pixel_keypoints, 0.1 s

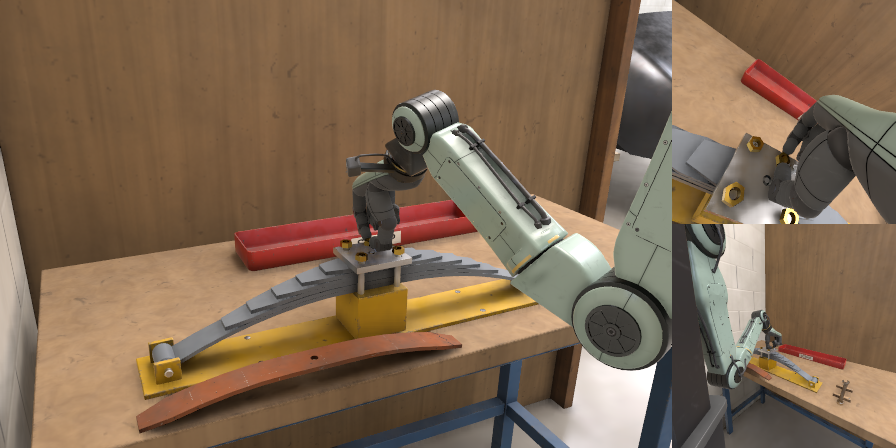R 60 35 984, -1 93 37, -31 -36 88, 5, tips 22 39 129, 24 74 131, 8 52 89, -13 48 79. Base. Camera 516, 0 -94 -35

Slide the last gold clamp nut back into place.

R538427500538534502534526498t500503500i500501500m500500500r500500499 B500500500
